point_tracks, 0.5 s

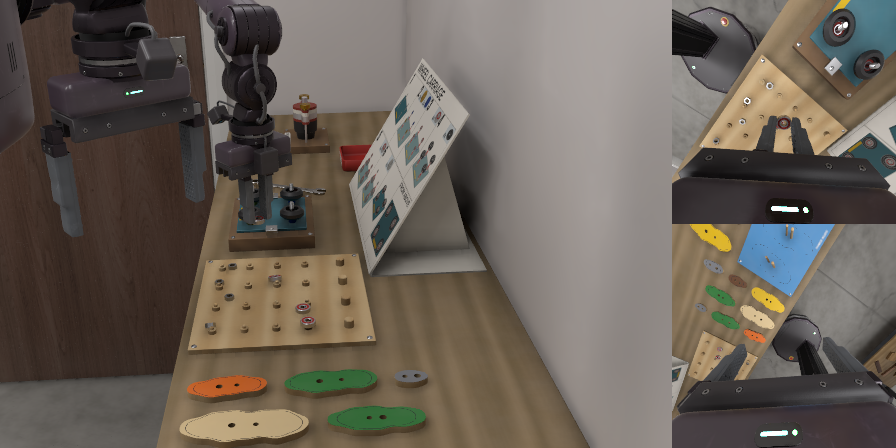R -181 -19 711, 2 92 39, -77 27 -59, 110. L -124 -18 1240, 2 92 39, 78 -26 57, 21. Base. Camera 571, -2 -92 -39
0: (118.3, 70.6, 0.664)
1: (197.3, 185.3, 0.749)
2: (65.9, 221.3, 0.673)
10: (251.8, 139.1, 1.193)
11: (267.1, 208.8, 1.252)
12: (245.6, 215.2, 1.229)
base: (0.000, 0.000, 0.000)

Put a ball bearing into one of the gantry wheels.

0: (118.3, 69.9, 0.665)
1: (197.3, 184.7, 0.750)
2: (66.0, 220.4, 0.674)
10: (244.3, 120.2, 1.304)
11: (257.1, 185.3, 1.362)
12: (240.4, 190.0, 1.342)
